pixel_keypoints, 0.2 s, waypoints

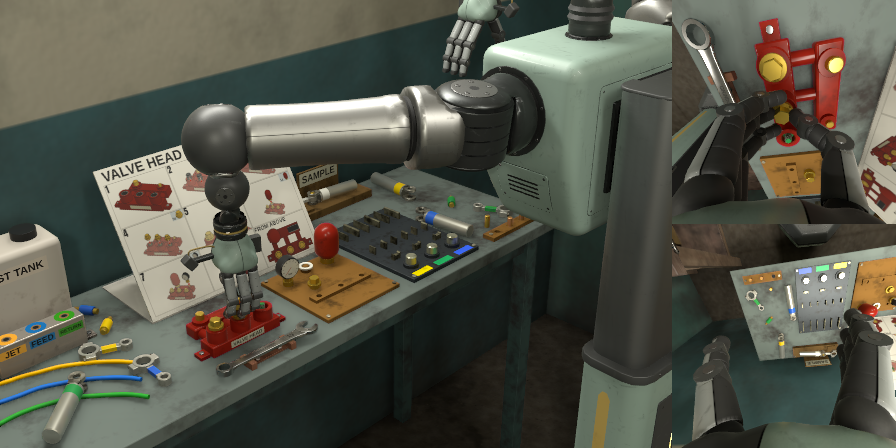R 298 -341 1788, 3 90 43, -77 30 -57, 126, tips 0 -75 145, 23 74 147, 0 74 147, -23 74 147. L -181 149 1573, 3 90 43, -48 -37 79, 14, tips 0 14 145, 23 -6 145, 0 -17 147, -23 -9 145. Base. Camera 873, -3 -90 -43

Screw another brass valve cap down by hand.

R644168500664245500617265500 L398533501404616498403624504t500490496i500500500m500508498r500500500 B500500500
